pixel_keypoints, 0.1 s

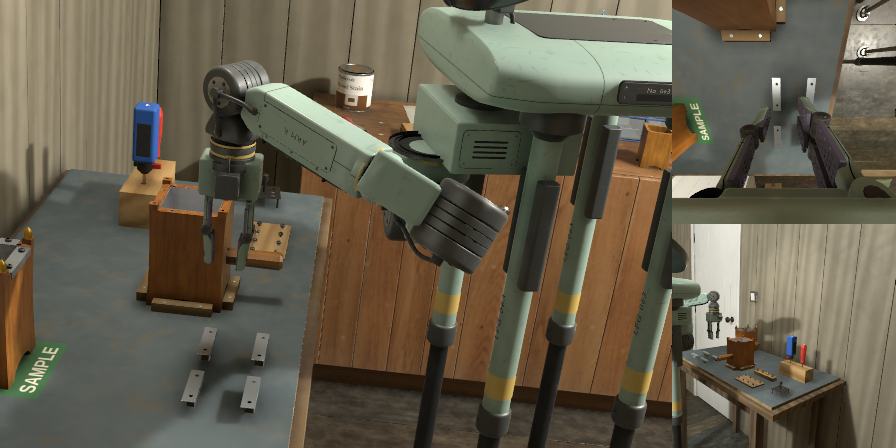R -159 40 1481, -10 91 40, 99 11 0, 34. Base. Camera 816, 10 -91 -39

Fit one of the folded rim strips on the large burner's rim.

R402467483377579483415585483 B500500500
